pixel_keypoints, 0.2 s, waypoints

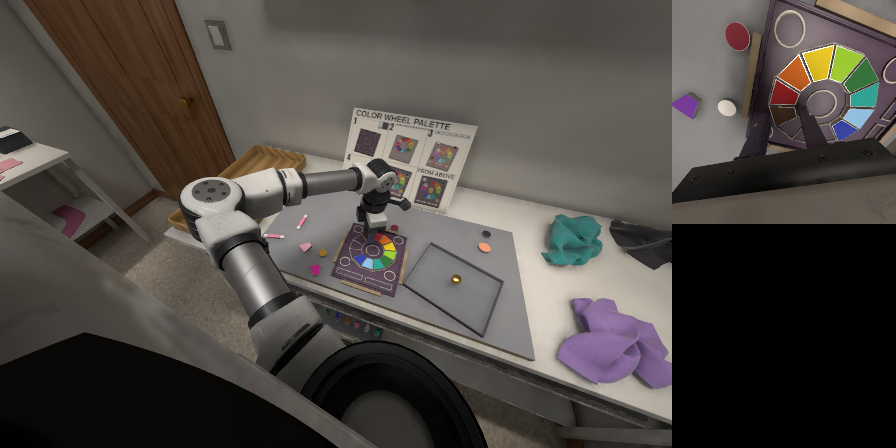R 105 30 712, -1 66 75, 16 74 -65, 40. Base. Camera 1361, 0 -66 -75

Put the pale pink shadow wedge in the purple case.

R534466477525496484533521476 B500499500
